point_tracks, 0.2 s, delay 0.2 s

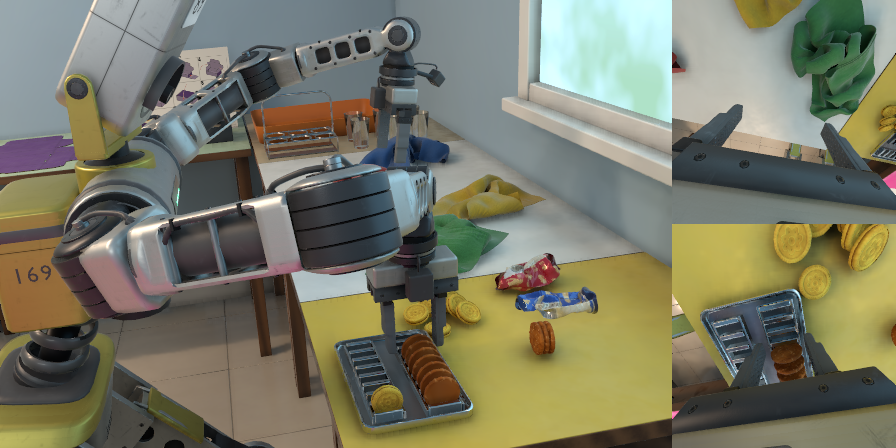R 105 154 937, 8 94 34, 98 -13 15, 54. L 104 -142 1315, -6 94 32, 21 33 -92, 110. Base. Camera 514, -7 -93 -35
0: (409.9, 255.7, 0.896)
1: (386.5, 342.3, 0.932)
2: (439.8, 333.7, 0.943)
10: (395.9, 83.5, 1.277)
11: (400.1, 156.0, 1.255)
12: (380.7, 140.2, 1.375)
base: (0.000, 0.000, 0.000)

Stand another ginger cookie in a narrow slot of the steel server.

0: (416.4, 233.2, 0.888)
1: (393.6, 322.7, 0.920)
2: (445.4, 311.8, 0.938)
